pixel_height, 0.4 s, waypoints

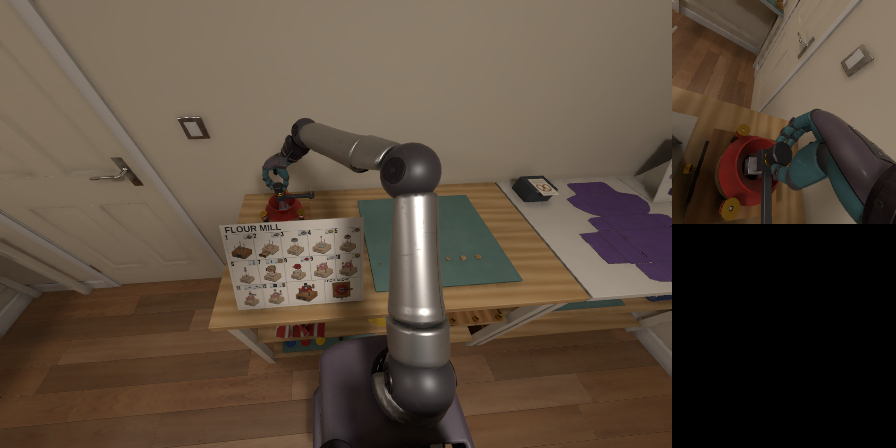R -200 509 607, -3 100 0, -95 -3 30, 28, tips 14 26 124, 24 69 125, 7 69 125, -10 43 56, -22 42 51. Base. Camera 759, 0 76 65, 100 0 0

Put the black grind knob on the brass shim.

R278188238500500500486t502514497i499492498m499493497r500500500l501499500 B500500500
